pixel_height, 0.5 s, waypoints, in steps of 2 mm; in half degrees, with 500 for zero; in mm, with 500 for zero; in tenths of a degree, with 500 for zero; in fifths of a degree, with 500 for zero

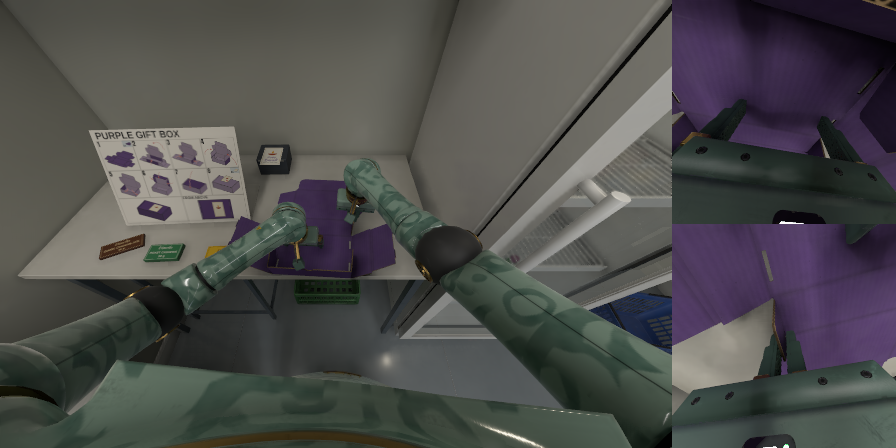R 53 561 474, -5 98 18, -100 -7 6, 9. L -102 590 390, 2 94 35, -100 0 7, 100. Base. Head 5 52. Camera 1467, 0 78 62, 100 0 0

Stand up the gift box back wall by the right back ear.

R351216452500500500491 L302245432499501499501 B500500500 E501500
